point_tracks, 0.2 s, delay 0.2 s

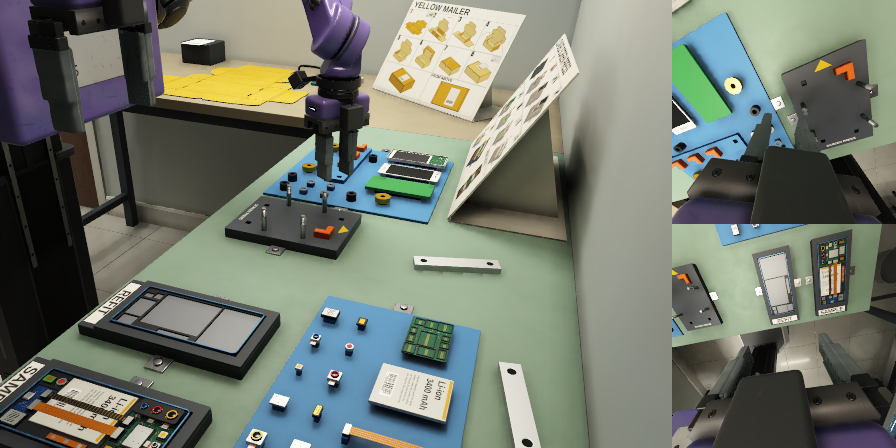R -226 -118 539, -4 89 46, -34 42 -84, 94. L -1 -91 905, -3 89 45, -79 25 -56, 35. Base. Camera 411, 4 -89 -46
0: (85.2, -29.9, 0.484)
1: (142.8, 91.1, 0.587)
2: (62.6, 118.9, 0.491)
10: (337.1, 95.8, 0.851)
11: (321.1, 171.2, 0.890)
12: (347.3, 164.8, 0.921)
base: (0.000, 0.000, 0.000)

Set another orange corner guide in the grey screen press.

0: (84.7, -30.1, 0.484)
1: (142.4, 91.1, 0.587)
2: (62.1, 118.7, 0.491)
10: (344.4, 77.2, 0.975)
11: (327.2, 140.7, 1.032)
12: (356.2, 142.5, 1.028)
